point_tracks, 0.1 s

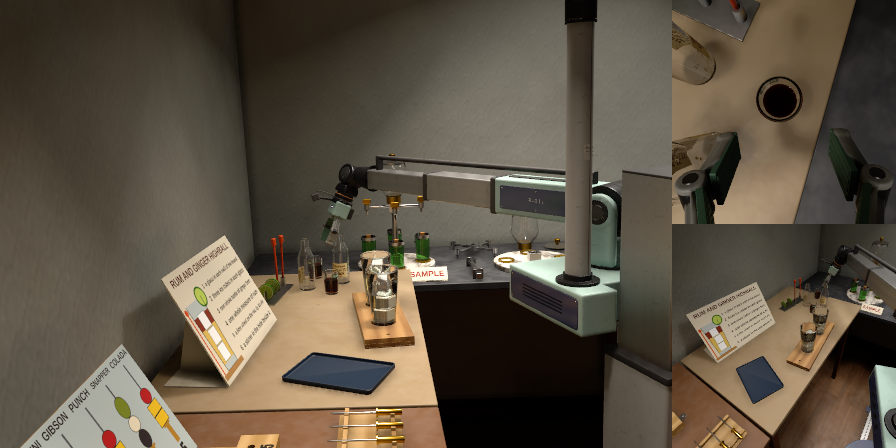R -31 52 2248, -38 92 7, -26 -18 95, 68. Base. Camera 614, -6 -98 -20
0: (339.3, 205.4, 2.239)
1: (328.9, 241.6, 2.206)
2: (322.4, 236.2, 2.290)
base: (0.000, 0.000, 0.000)

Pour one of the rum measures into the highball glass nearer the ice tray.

0: (335.1, 210.0, 2.243)
1: (326.0, 246.5, 2.209)
2: (318.8, 241.2, 2.292)
